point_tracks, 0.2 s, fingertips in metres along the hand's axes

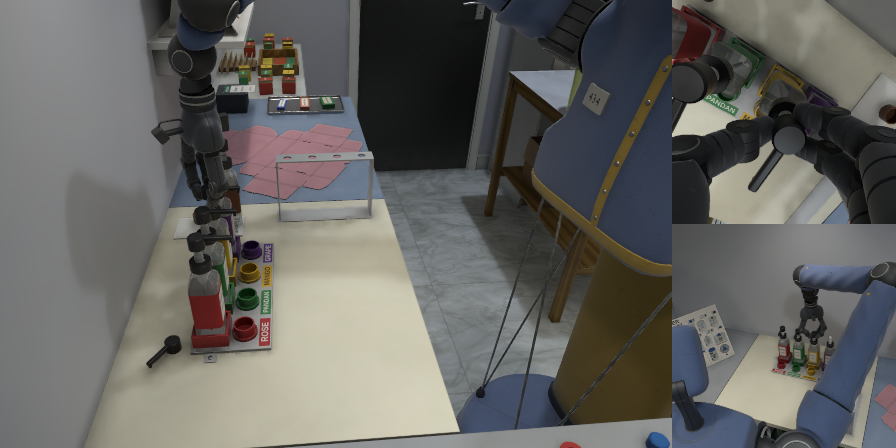R -243 -59 974, -4 81 58, -55 -51 66, 12, tips 0 -18 175, 15 17 177, -15 16 176. Base. Camera 710, 0 -83 -55
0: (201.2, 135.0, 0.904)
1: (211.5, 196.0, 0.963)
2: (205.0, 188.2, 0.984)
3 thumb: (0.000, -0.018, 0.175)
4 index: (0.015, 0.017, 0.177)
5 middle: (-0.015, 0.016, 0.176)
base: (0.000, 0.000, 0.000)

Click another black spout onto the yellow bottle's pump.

0: (200.5, 134.0, 0.903)
1: (209.7, 193.6, 0.967)
2: (205.5, 188.7, 0.980)
3 thumb: (0.000, 0.008, 0.162)
4 index: (0.015, -0.004, 0.168)
5 middle: (-0.015, -0.003, 0.168)
